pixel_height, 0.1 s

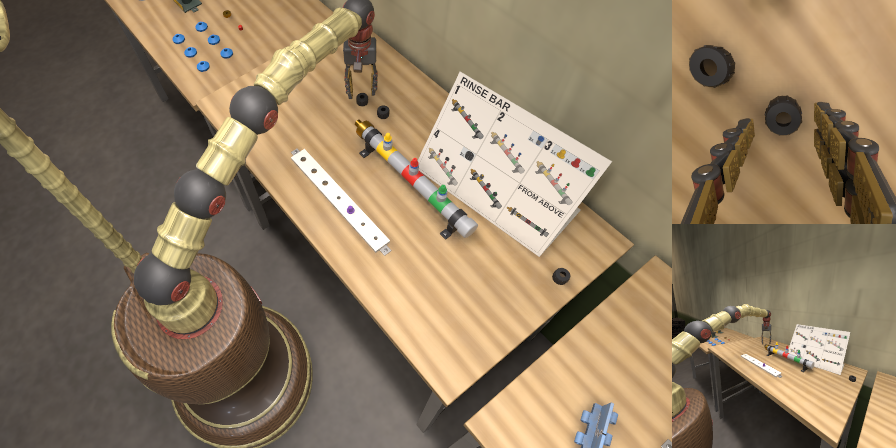R -6 1155 1116, 0 100 -1, -100 0 5, 56. Base. Camera 1208, -6 87 49, 100 7 0

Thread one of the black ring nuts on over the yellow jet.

R361090046500500500500 B500500500
